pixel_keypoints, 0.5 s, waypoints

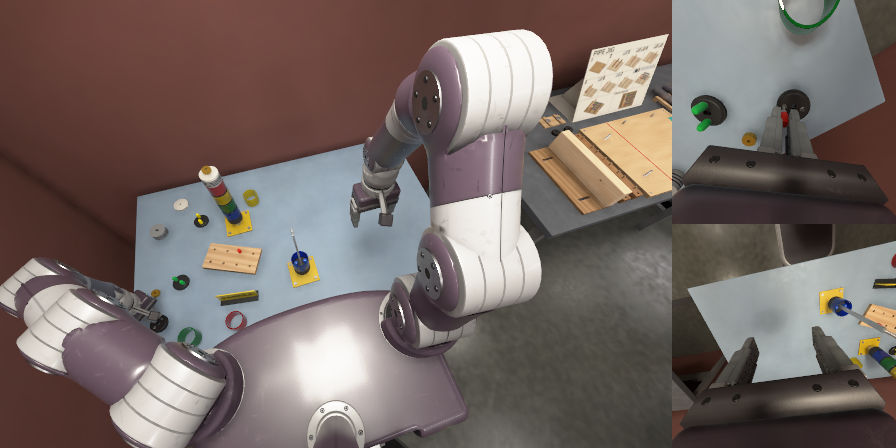R 88 -19 710, 0 49 87, -95 26 -15, 76. L -588 297 910, 0 49 87, -47 77 -43, 11. Base. Camera 1000, 0 -49 -87

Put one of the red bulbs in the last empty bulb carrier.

R539444500 L298624518319641519323633513 B500500500
